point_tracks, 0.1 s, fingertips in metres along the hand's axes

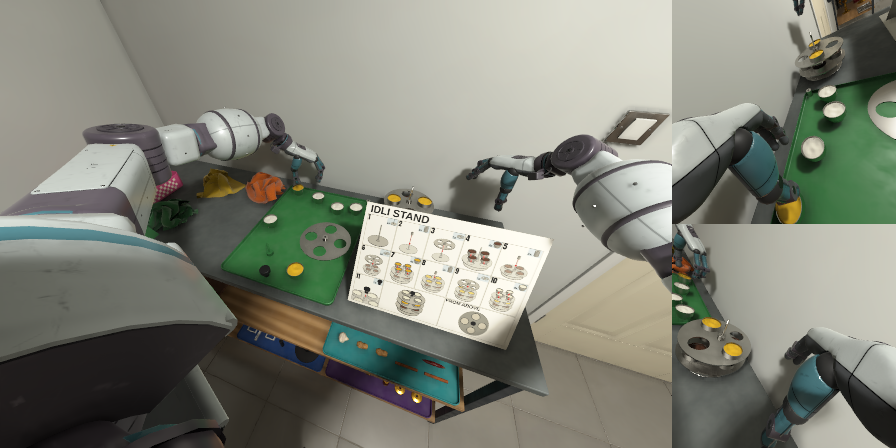R 501 -114 753, -6 57 82, -27 -80 53, 119, tips 21 -14 152, 30 130 154, 6 130 154. L -121 -197 977, 1 72 69, -96 21 -20, 67, tips 21 -14 153, 34 -101 155, 9 -101 154. Base. Head 42 43. Camera 629, 0 -73 -69
0: (508.9, 160.5, 0.654)
1: (497.7, 204.6, 0.715)
2: (471.8, 174.7, 0.790)
3 thumb: (0.021, -0.014, 0.152)
4 index: (0.030, 0.130, 0.154)
5 middle: (0.006, 0.130, 0.154)
10: (304.4, 151.8, 0.894)
11: (297.4, 179.4, 0.968)
12: (316.9, 176.1, 0.986)
13 thumb: (0.021, -0.014, 0.153)
14 index: (0.034, -0.101, 0.155)
15 middle: (0.009, -0.101, 0.154)
base: (0.000, 0.000, 0.000)
head: (0.735, 0.758)

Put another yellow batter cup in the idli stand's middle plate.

0: (508.8, 160.7, 0.654)
1: (497.6, 204.8, 0.716)
2: (471.7, 175.0, 0.790)
5 middle: (0.006, 0.130, 0.155)
10: (295.1, 152.0, 0.911)
11: (288.7, 178.6, 0.987)
12: (308.3, 176.2, 1.000)
13 thumb: (0.021, -0.015, 0.153)
14 index: (0.034, -0.102, 0.155)
head: (0.735, 0.757)
